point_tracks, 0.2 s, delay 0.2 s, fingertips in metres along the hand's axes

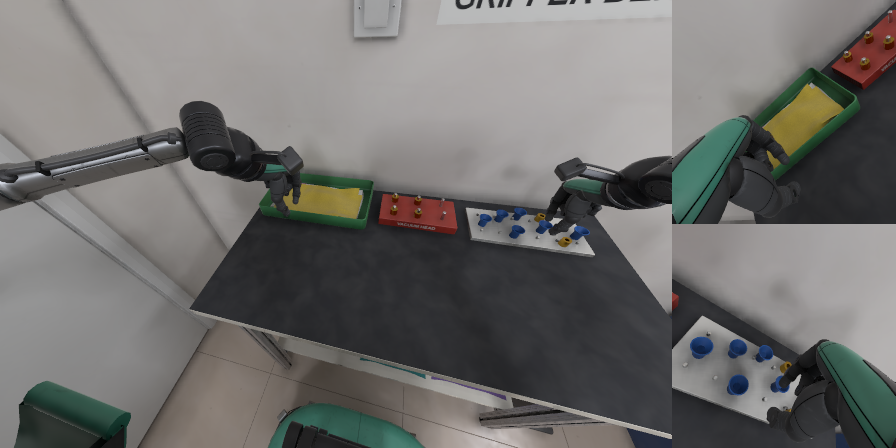R 466 -3 482, 6 69 72, 37 -68 63, 15, tips 15 26 124, 15 68 126, 6 43 74, -10 41 66, -22 39 60. L -97 -42 479, 5 68 73, -36 69 -63, 12, tips 15 -27 124, 15 -66 126, 6 -43 74, -10 -40 66, -21 -39 60. Base. Head 14 35. Camera 445, -5 -68 -73
0: (595.2, 174.3, 0.396)
1: (553.6, 227.2, 0.471)
2: (549.8, 216.2, 0.493)
3 thumb: (0.015, 0.026, 0.124)
4 index: (0.015, 0.068, 0.126)
5 middle: (0.006, 0.043, 0.074)
6 ring: (-0.010, 0.041, 0.066)
7 little: (-0.022, 0.039, 0.060)
10: (276.4, 152.0, 0.391)
11: (286.0, 208.4, 0.469)
12: (293.3, 198.8, 0.489)
13 thumb: (0.015, -0.027, 0.124)
14 index: (0.015, -0.066, 0.126)
15 middle: (0.006, -0.043, 0.074)
16 ring: (-0.010, -0.040, 0.066)
17 little: (-0.021, -0.039, 0.060)
base: (0.000, 0.000, 0.000)
head: (0.248, 0.619)

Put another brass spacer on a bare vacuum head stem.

0: (620.4, 180.8, 0.391)
1: (574.6, 233.3, 0.467)
2: (569.5, 221.8, 0.489)
4 index: (0.015, 0.067, 0.126)
5 middle: (0.006, 0.044, 0.074)
7 little: (-0.021, 0.039, 0.060)
10: (276.5, 152.0, 0.392)
11: (286.0, 208.4, 0.469)
12: (293.4, 198.7, 0.489)
13 thumb: (0.015, -0.028, 0.124)
14 index: (0.015, -0.067, 0.125)
16 ring: (-0.010, -0.040, 0.065)
